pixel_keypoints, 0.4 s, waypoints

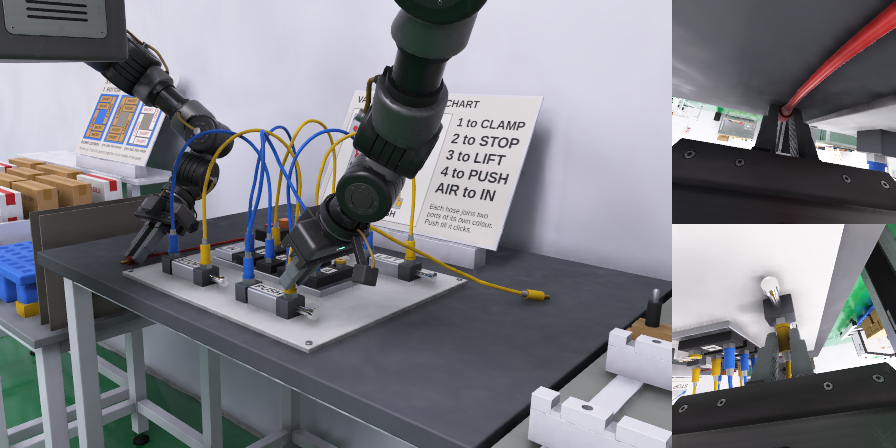R -60 77 910, -50 60 62, -68 18 -72, 15. L -378 60 1195, -45 78 -43, 80 14 -58, 15. Camera 345, 1 -97 -23

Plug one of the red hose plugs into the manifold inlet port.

R498500501463574494453579506 L337472500304547504298544497
